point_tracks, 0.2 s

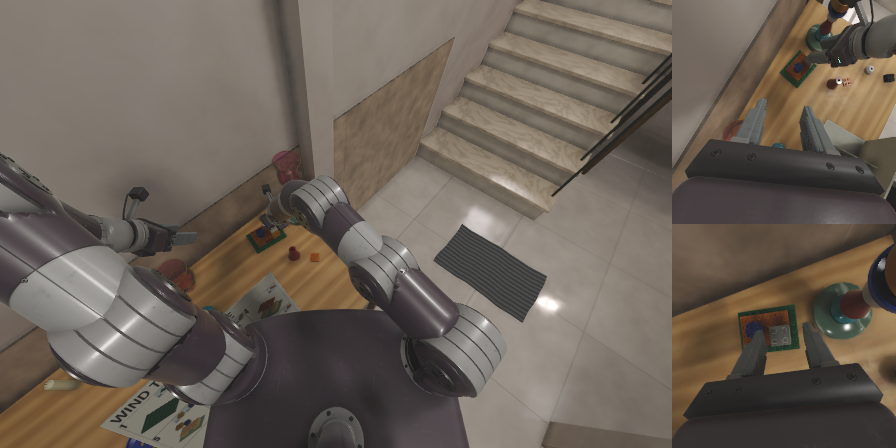R -224 -13 938, -31 12 94, 78 -53 33, 51. L -397 26 675, 19 2 98, 93 32 -19, 48. Base. Camera 892, 0 -53 -85
0: (275.8, 214.4, 0.825)
1: (263.7, 224.6, 0.927)
2: (280.8, 214.1, 0.950)
10: (137.4, 234.1, 0.558)
11: (191.8, 237.3, 0.669)
12: (170.1, 228.7, 0.682)
base: (0.000, 0.000, 0.000)

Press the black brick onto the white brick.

0: (287.8, 214.5, 0.813)
1: (273.3, 226.0, 0.911)
2: (289.4, 214.0, 0.937)
10: (137.7, 234.0, 0.558)
11: (192.0, 237.2, 0.669)
12: (170.3, 228.7, 0.682)
